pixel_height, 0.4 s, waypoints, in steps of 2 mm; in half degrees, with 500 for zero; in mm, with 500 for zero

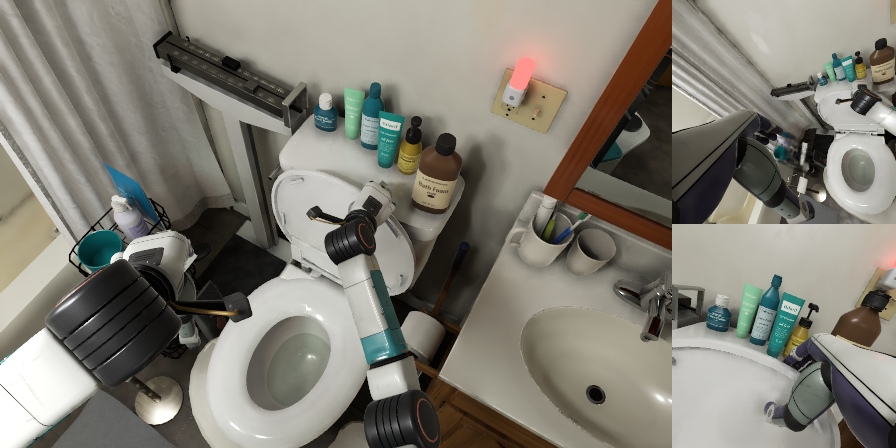R 58 953 623, -9 88 46, 59 -32 74, 50, tips 15 15 122, 21 80 123, 4 80 123, -12 81 120, -28 82 106. L -175 564 242, 0 100 0, 24 0 -97, 93, tips 15 10 122, 21 -103 119, 4 -105 123, -13 -106 119, -28 -102 98. Camera 1897, 0 86 51, 100 0 0

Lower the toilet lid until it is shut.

R360204472t500500500m500500500r500499500l500500500 L186292667
